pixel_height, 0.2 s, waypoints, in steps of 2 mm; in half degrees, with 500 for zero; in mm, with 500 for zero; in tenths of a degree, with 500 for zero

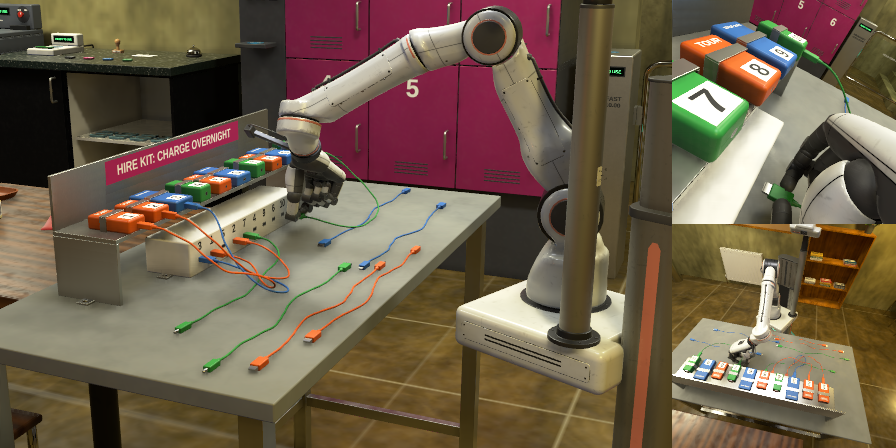R -83 560 1979, -17 98 7, 40 0 92, 3, tips 25 49 154, 26 81 156, 9 65 87, -15 62 78, -32 60 71. Base. Camera 1401, 0 28 96, 100 0 0

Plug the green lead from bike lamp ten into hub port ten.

R295218421501510499497t502512494i502490495m500499501r500500500l501500500 B500500500
